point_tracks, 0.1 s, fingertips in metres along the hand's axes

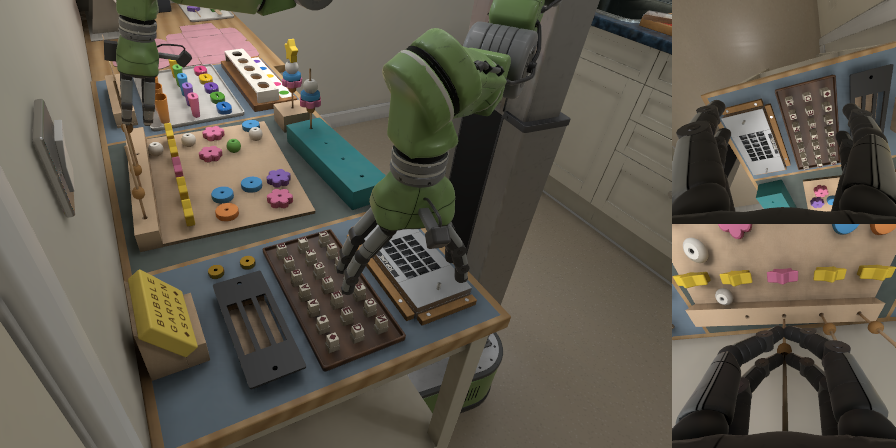R -376 -203 888, -24 80 55, 35 60 -72, 0, tips 19 -6 146, 18 7 146, -18 9 146, -18 -8 146. L 85 59 607, -2 77 64, -99 9 -13, 126, tips 18 74 147, 18 -74 147, -18 -74 147, -18 74 147. Base. Camera 576, 2 -77 -64
0: (136.7, 52.5, 0.822)
1: (135.7, 113.6, 0.895)
2: (136.2, 118.2, 0.881)
3 thumb: (0.019, -0.006, 0.146)
4 index: (0.018, 0.007, 0.146)
5 middle: (-0.018, 0.009, 0.146)
6 ring: (-0.018, -0.008, 0.146)
10: (412.6, 193.2, 0.530)
11: (345.3, 274.1, 0.597)
12: (454.8, 263.0, 0.617)
13 thumb: (0.018, 0.074, 0.147)
14 index: (0.018, -0.074, 0.147)
15 middle: (-0.018, -0.074, 0.147)
16 ring: (-0.018, 0.074, 0.147)
base: (0.000, 0.000, 0.000)

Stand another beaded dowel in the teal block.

0: (153.4, 46.2, 0.820)
1: (151.4, 107.1, 0.895)
2: (151.0, 111.8, 0.881)
3 thumb: (0.019, -0.004, 0.145)
4 index: (0.018, 0.003, 0.144)
5 middle: (-0.018, 0.004, 0.144)
6 ring: (-0.018, -0.003, 0.144)
10: (412.9, 193.1, 0.530)
11: (345.5, 274.0, 0.597)
12: (454.9, 263.0, 0.617)
